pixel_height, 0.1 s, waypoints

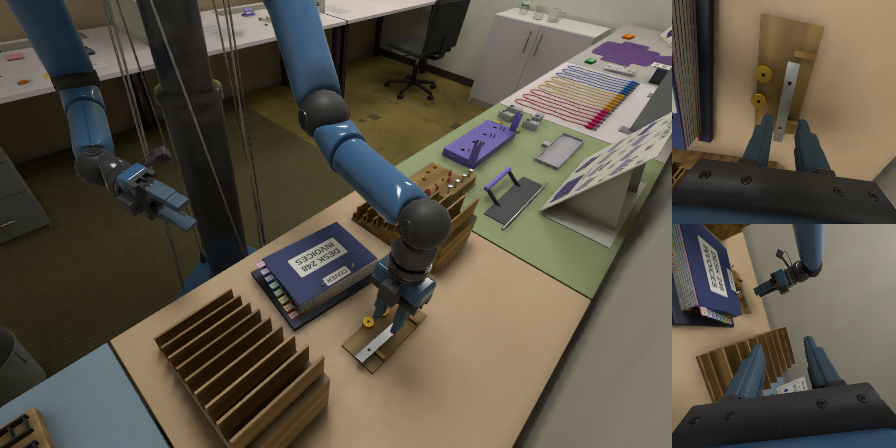R -258 448 491, 88 10 -47, 3 -99 -15, 50. L 127 572 361, -9 99 -9, 70 0 -71, 30. Base. Camera 656, 3 68 73, 100 -5 0

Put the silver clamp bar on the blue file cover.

R182213208500500500500 L385328044500500501500 B500500500
